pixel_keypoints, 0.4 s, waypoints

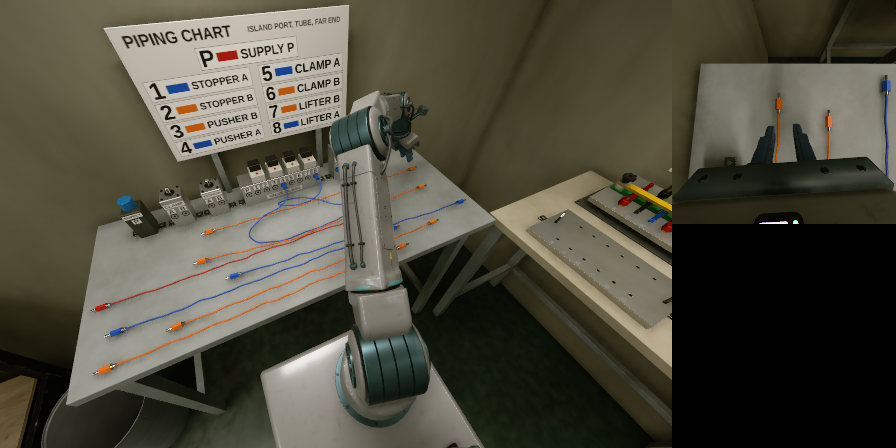R 256 -248 936, 37 43 82, 51 65 -57, 25. Base. Head -24 49. Camera 638, 0 -65 -76

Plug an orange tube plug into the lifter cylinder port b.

R571367557572396548579406548 B500500500
